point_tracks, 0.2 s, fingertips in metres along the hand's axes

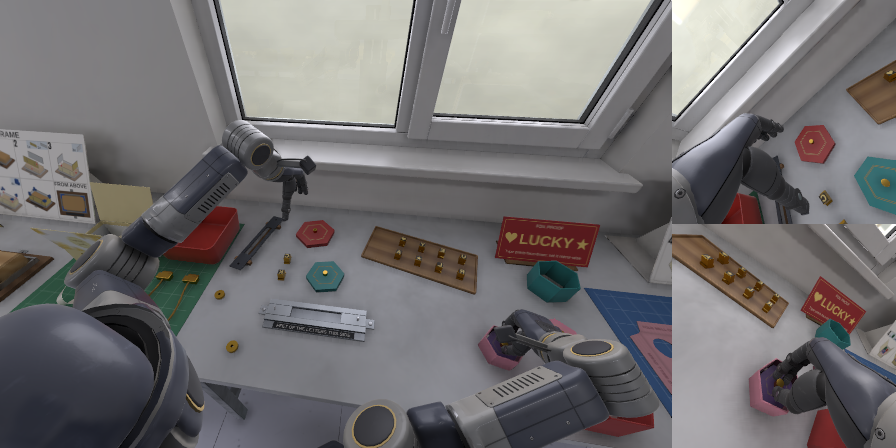R 368 257 549, -3 70 72, 39 -65 65, 7, tips 15 34 124, 24 56 127, 6 56 125, -10 42 57, -22 41 52. L -108 -56 670, 0 74 67, -30 64 -71, 96, tips 15 12 123, 21 -106 124, 4 -106 125, -13 -107 122, -28 -104 102. Base. Camera 606, 0 -74 -67
0: (539.3, 318.5, 0.463)
1: (505.6, 348.3, 0.540)
2: (505.1, 336.2, 0.558)
3 thumb: (0.015, 0.034, 0.124)
4 index: (0.024, 0.056, 0.127)
5 middle: (0.006, 0.056, 0.125)
6 ring: (-0.010, 0.042, 0.057)
7 little: (-0.022, 0.041, 0.052)
10: (288.4, 160.2, 0.590)
11: (284.3, 215.2, 0.629)
12: (302.6, 189.6, 0.711)
13 thumb: (0.015, 0.012, 0.123)
14 index: (0.021, -0.106, 0.124)
15 middle: (0.004, -0.106, 0.125)
16 ring: (-0.013, -0.107, 0.122)
17 little: (-0.028, -0.104, 0.102)
base: (0.000, 0.000, 0.000)

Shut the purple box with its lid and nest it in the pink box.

0: (539.0, 318.4, 0.463)
1: (505.5, 349.9, 0.538)
2: (504.8, 334.5, 0.560)
3 thumb: (0.015, 0.030, 0.124)
4 index: (0.024, 0.060, 0.127)
5 middle: (0.006, 0.061, 0.125)
10: (288.4, 160.1, 0.589)
11: (284.3, 215.1, 0.628)
12: (302.6, 189.6, 0.711)
